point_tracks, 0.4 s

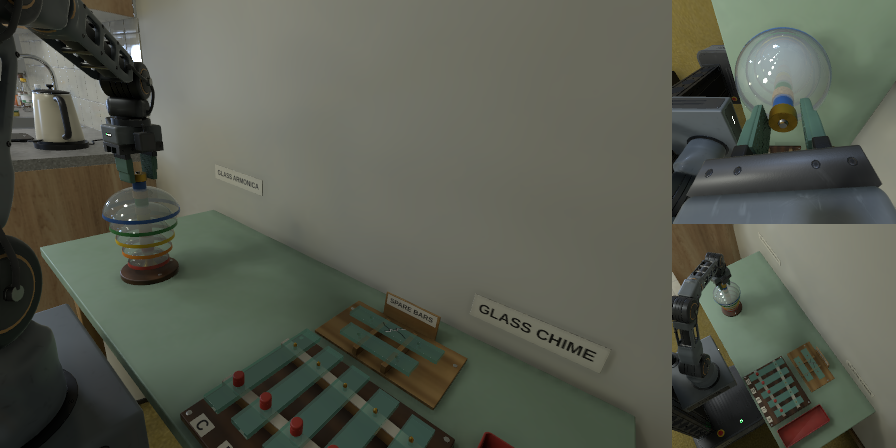R -426 -107 724, -8 93 37, 48 -29 83, 39. Camera 439, 8 -93 -36
0: (129.8, 115.2, 0.680)
1: (123.9, 175.7, 0.699)
2: (150.4, 171.2, 0.748)

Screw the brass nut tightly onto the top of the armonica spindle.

0: (129.7, 115.3, 0.680)
1: (135.5, 176.9, 0.699)
2: (139.2, 170.2, 0.749)
